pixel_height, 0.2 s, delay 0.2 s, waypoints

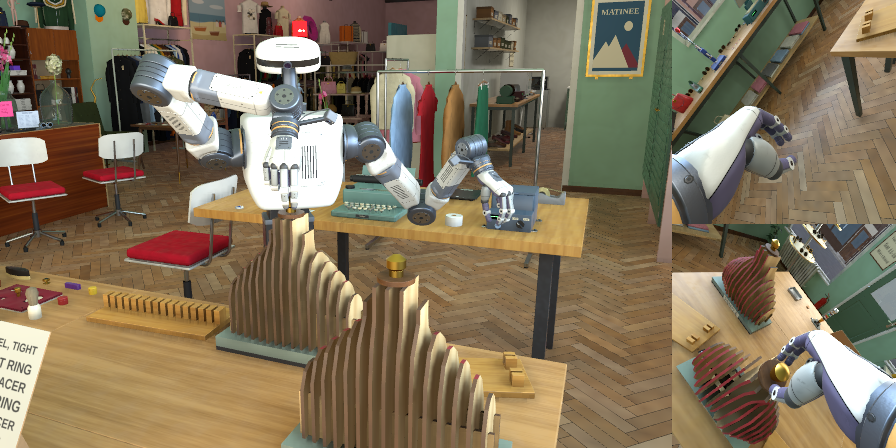R -101 278 1258, -1 100 0, -1 0 -100, 40, tips 15 20 124, 24 74 125, 6 74 125, -10 40 66, -21 40 59. L 451 431 1658, 0 100 0, -64 0 76, 23, tips 15 -28 124, 23 -66 126, 6 -66 125, -10 -40 66, -22 -39 60. Base. Camera 637, 0 26 97, 100 1 0

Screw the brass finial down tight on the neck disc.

R290199359500403499501t500500500i500500500m500500500r500500500l500500500 L494218206500500500501t500501500i499500500m499500500r500500501l500500500 B500500500
